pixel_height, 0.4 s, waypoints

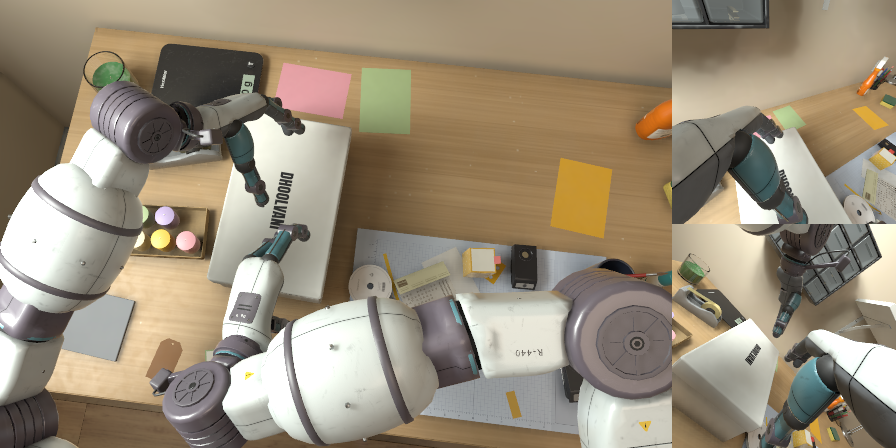R -73 809 115, 36 90 26, 9 -31 95, 119, tips 22 -14 152, 30 130 154, 6 130 154. L -95 809 311, 44 83 -35, -32 -22 -92, 119, tips 21 13 152, 30 -130 154, 6 -130 155. Camera 1026, 0 97 25, 100 0 0

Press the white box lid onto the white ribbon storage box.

done
